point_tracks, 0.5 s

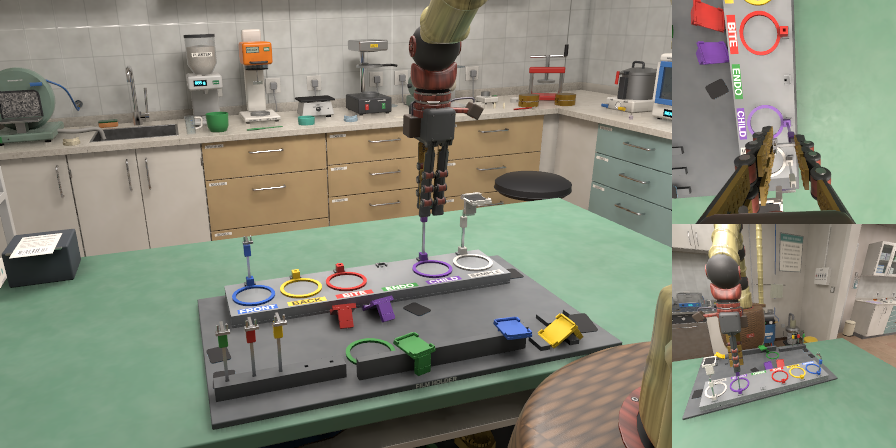R 169 -41 1069, 1 92 38, -27 -37 89, 26. Base. Camera 483, -3 -94 -34
0: (429.3, 137.3, 1.024)
1: (431.3, 205.1, 1.049)
2: (421.1, 196.8, 1.090)
base: (0.000, 0.000, 0.000)

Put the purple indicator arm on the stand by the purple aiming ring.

0: (429.0, 149.0, 1.031)
1: (430.2, 215.2, 1.060)
2: (421.7, 207.9, 1.095)
